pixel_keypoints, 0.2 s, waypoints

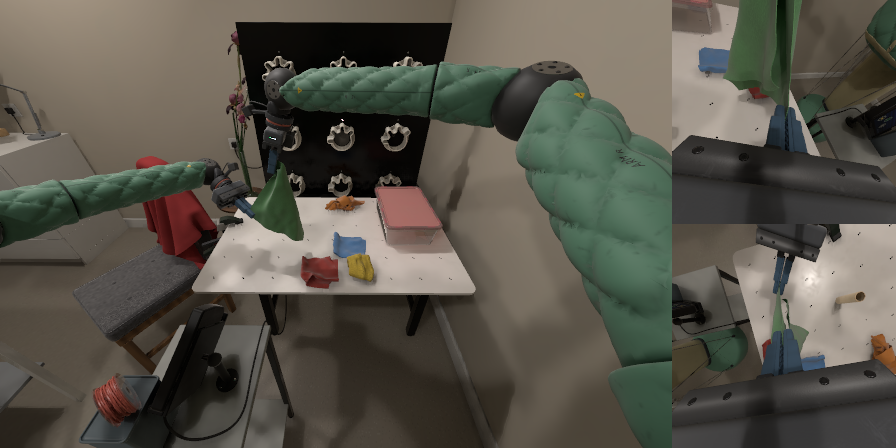R -184 -160 698, -28 77 57, 0 -59 80, 2. L -272 -34 788, 74 67 -7, -47 43 -77, 2. Base. Head 2 36. Camera 637, 0 -80 -60

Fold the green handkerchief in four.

R447360520436422512438415521 L385441491407483501414477511 B500500500 E500500
